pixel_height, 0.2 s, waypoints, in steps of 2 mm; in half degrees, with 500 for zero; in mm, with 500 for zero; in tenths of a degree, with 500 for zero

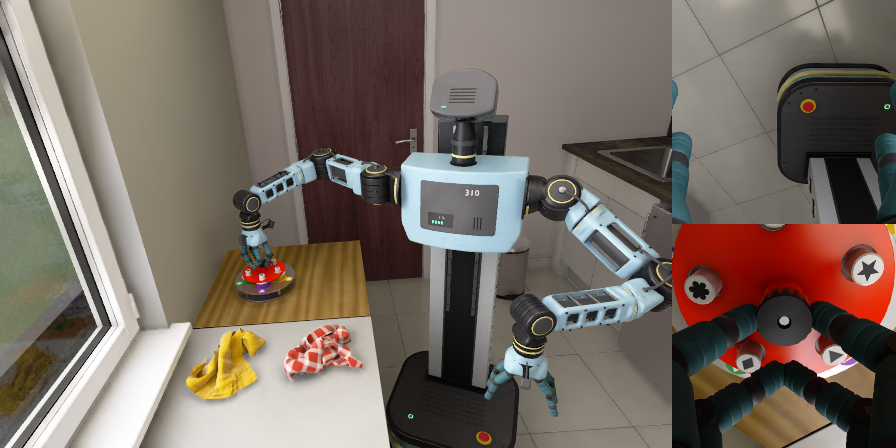R -309 682 1205, 0 100 1, 77 0 -63, 23, tips 18 -19 130, 19 20 131, -19 5 125, -19 -5 126. L 354 774 693, 0 100 0, -91 0 41, 112, tips 19 66 131, 19 -66 131, -19 -66 131, -19 66 131. Base. Camera 1493, -3 42 91, 100 8 0

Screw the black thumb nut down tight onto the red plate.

R257263404499502500486t501508497i499487495m500493496r500508496 L520395359 B500500500
